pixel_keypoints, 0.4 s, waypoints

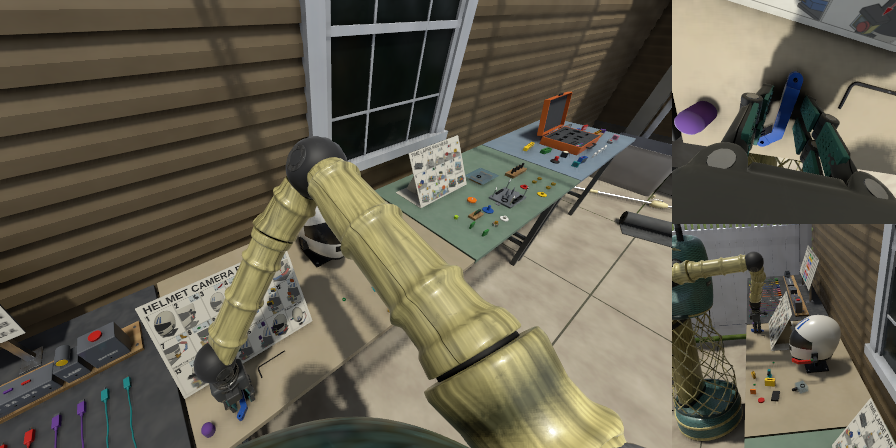R -268 481 739, 1 76 65, 85 -34 40, 37. Base. Head -15 40. Camera 1684, 0 -77 -64

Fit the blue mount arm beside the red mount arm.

R393730498401757509407750489
